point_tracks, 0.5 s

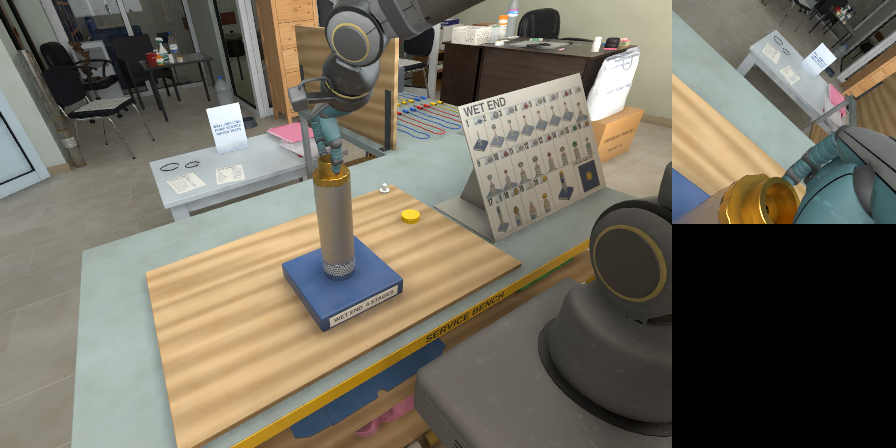R -10 -95 545, 8 84 54, -38 -48 79, 18, tips 11 19 104, 12 62 105, 6 37 54. Base. Camera 1273, -7 -83 -56
0: (321.0, 78.3, 0.480)
1: (333.3, 165.4, 0.530)
2: (324.3, 156.9, 0.560)
3: (0.011, 0.019, 0.104)
4: (0.012, 0.062, 0.105)
5: (0.006, 0.037, 0.054)
base: (0.000, 0.000, 0.000)

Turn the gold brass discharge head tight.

0: (320.9, 77.1, 0.478)
1: (327.1, 163.0, 0.535)
2: (330.3, 156.6, 0.554)
3: (0.017, 0.039, 0.099)
4: (0.015, 0.038, 0.098)
5: (0.006, 0.038, 0.052)
